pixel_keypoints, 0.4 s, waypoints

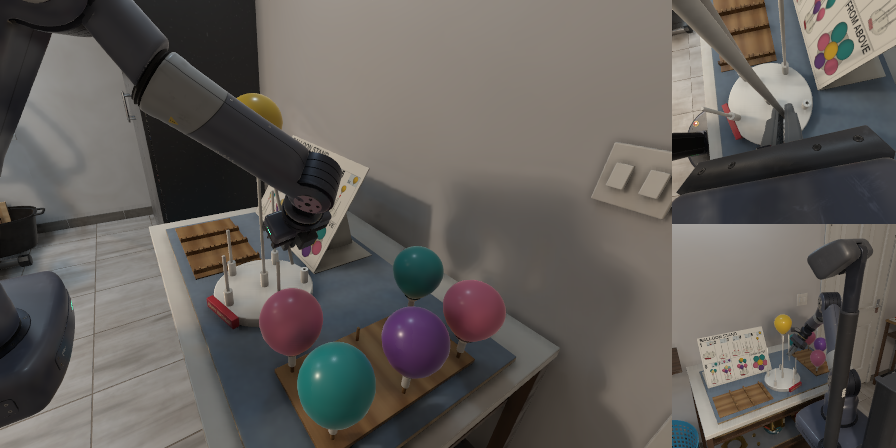R -97 38 651, -30 43 85, 82 -34 46, 6. Base. Camera 1340, 5 -89 -45

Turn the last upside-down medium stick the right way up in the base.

R492502583468531573475528568 B500500500
